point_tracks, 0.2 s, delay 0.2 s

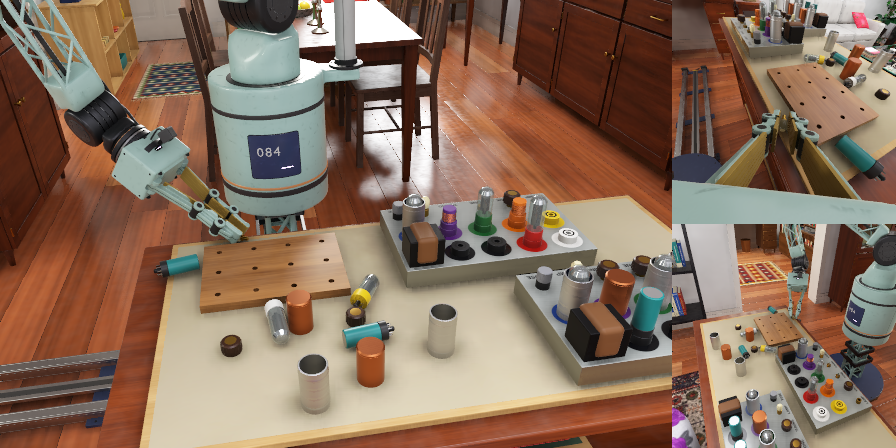R -201 8 1120, 78 63 3, -37 49 -79, 15. Base. Camera 617, -3 -86 -52
0: (183.8, 187.9, 1.116)
1: (236.6, 222.4, 1.134)
2: (227.4, 231.4, 1.106)
base: (0.000, 0.000, 0.000)

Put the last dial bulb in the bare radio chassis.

0: (187.9, 176.4, 1.100)
1: (240.8, 211.9, 1.119)
2: (234.7, 218.0, 1.095)
